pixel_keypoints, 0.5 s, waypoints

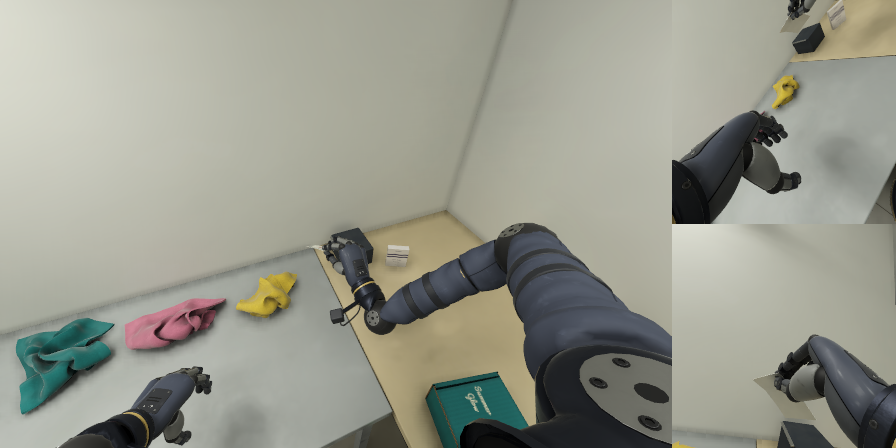R -22 69 741, -58 -18 80, 4 -98 -19, 0, tips 15 40 124, 20 51 126, 5 51 125, -12 49 122, -28 49 110. L -259 344 513, 1 72 69, -10 69 -72, 57, tips 15 -10 124, 21 -83 125, 4 -83 125, -12 -83 122, -27 -85 109. Base. Head -28 40. Camera 744, 0 -77 -64

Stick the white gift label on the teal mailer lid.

R527606352481592331482579334t501511496i500492497m499498499r500498499l500500500 L331747500350812504367743496t500500500i500500500m500500500r500500500 B500500500
